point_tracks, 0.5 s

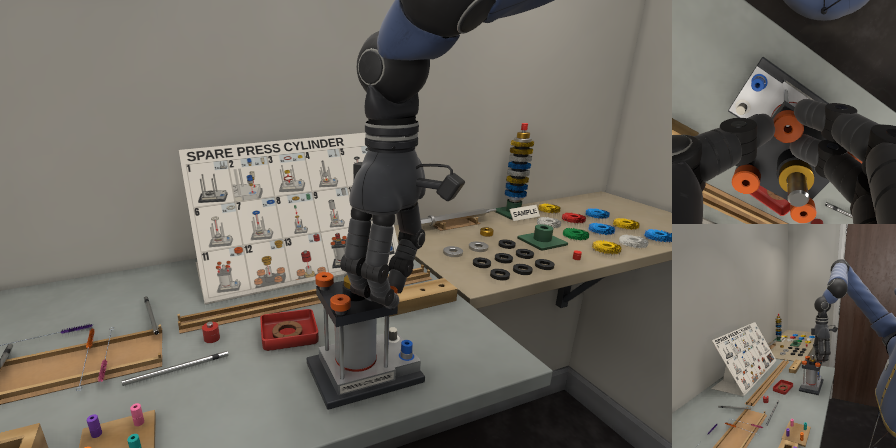R 67 78 559, 2 93 36, -63 29 -72, 13, tips 0 -18 175, 15 17 177, -15 16 177. Base. Camera 1234, -2 -93 -36
0: (389.2, 194.0, 0.516)
1: (394.0, 278.8, 0.571)
2: (380.2, 288.8, 0.547)
3: (0.000, -0.018, 0.175)
4: (0.015, 0.017, 0.177)
5: (-0.015, 0.016, 0.177)
base: (0.000, 0.000, 0.000)

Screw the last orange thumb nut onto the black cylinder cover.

0: (389.0, 193.7, 0.517)
1: (395.7, 277.0, 0.575)
2: (377.6, 290.0, 0.544)
3: (0.000, -0.024, 0.176)
4: (0.015, 0.022, 0.178)
5: (-0.015, 0.020, 0.178)
